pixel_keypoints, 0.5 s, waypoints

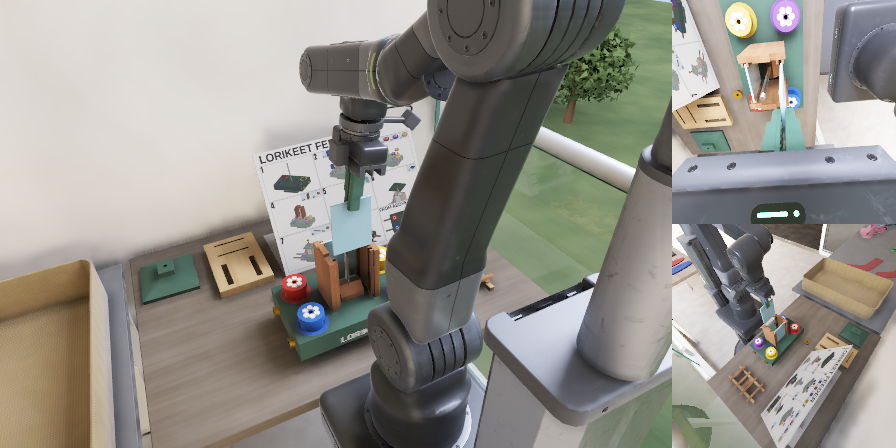R 28 -38 793, -8 85 52, 41 50 -76, 3. Base. Camera 738, -6 -82 -57

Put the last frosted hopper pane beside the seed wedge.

R523424554514509547518517553 B500500500
